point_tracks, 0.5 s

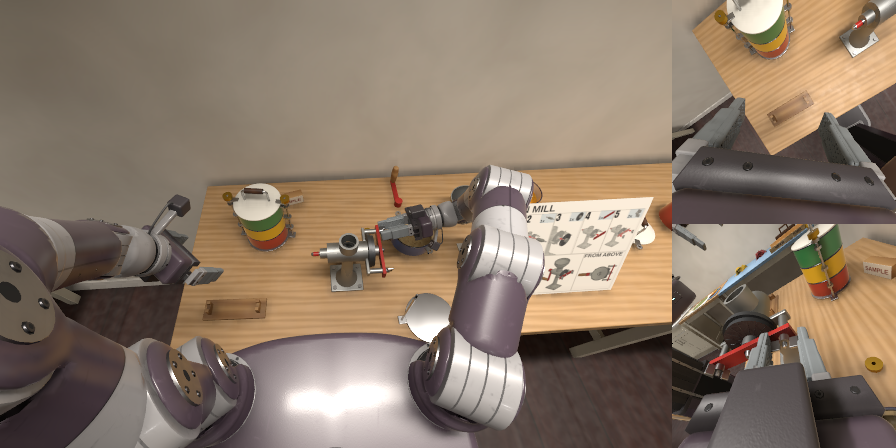R 134 17 821, -97 24 9, -6 -57 82, 35. L -276 66 583, 10 16 98, 76 62 -18, 94. Base. Head -3 56. Camera 861, 0 -56 -83
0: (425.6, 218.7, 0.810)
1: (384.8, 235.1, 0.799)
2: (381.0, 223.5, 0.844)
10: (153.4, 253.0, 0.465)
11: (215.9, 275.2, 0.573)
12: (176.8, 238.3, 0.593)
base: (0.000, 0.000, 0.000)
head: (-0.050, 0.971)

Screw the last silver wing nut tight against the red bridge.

0: (425.6, 219.5, 0.808)
1: (385.3, 238.2, 0.794)
2: (380.3, 221.8, 0.847)
10: (153.2, 253.4, 0.465)
11: (215.8, 275.5, 0.573)
12: (176.7, 238.5, 0.593)
